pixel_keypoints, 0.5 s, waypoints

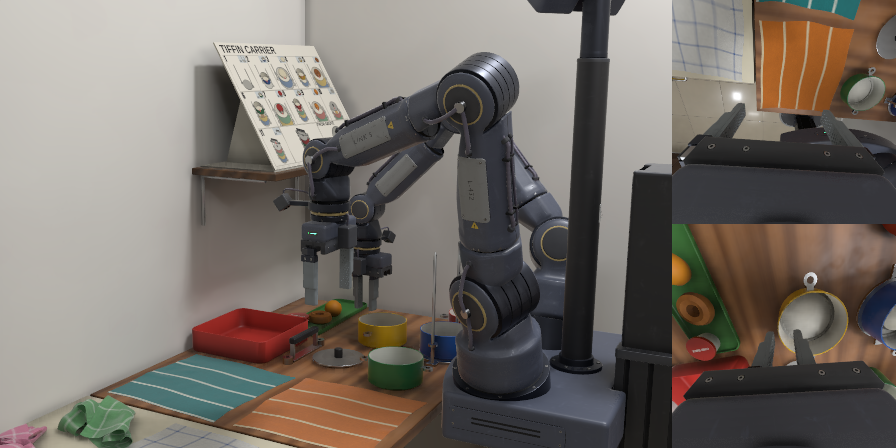R 67 182 1969, 0 98 18, 83 10 -55, 27. L -12 111 1463, -1 98 19, 47 -16 87, 110. Base. Camera 625, 1 -98 -18

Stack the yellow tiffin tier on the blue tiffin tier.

R526568506517641506534646506 L492492500510583500473609500 B500500500
